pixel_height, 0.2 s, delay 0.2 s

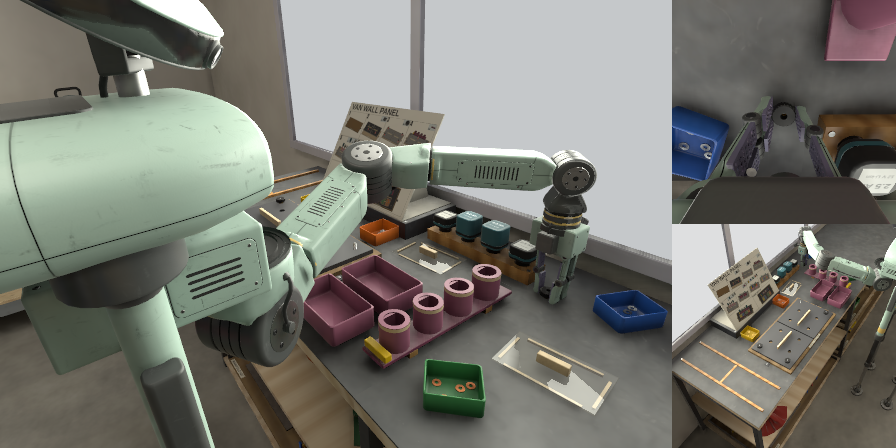R 399 492 689, -1 100 0, -54 0 84, 28. Base. Camera 514, -3 42 91, 100 7 0

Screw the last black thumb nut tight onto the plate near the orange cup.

R544257088500489500494 B500500500
